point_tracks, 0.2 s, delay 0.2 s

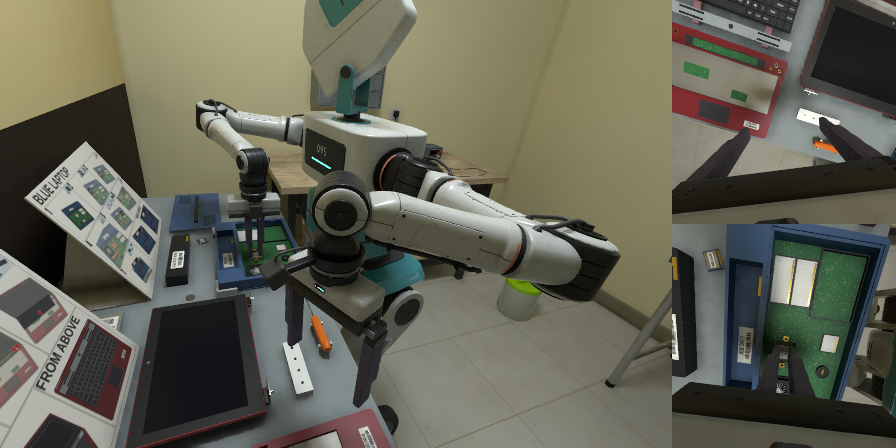R -226 77 883, -9 89 44, 93 -8 35, 15. L -16 207 468, -8 89 45, -73 -36 59, 128. Base. Camera 512, 9 -89 -45
0: (253.2, 211.6, 0.830)
1: (247.9, 251.1, 0.877)
2: (260.6, 249.8, 0.889)
10: (330.5, 298.9, 0.415)
11: (292.1, 334.0, 0.512)
12: (363.1, 396.2, 0.425)
base: (0.000, 0.000, 0.000)

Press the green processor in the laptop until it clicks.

0: (251.3, 207.6, 0.830)
1: (246.2, 247.5, 0.876)
2: (258.9, 246.2, 0.888)
10: (329.8, 299.1, 0.414)
11: (291.6, 334.3, 0.511)
12: (362.5, 396.5, 0.424)
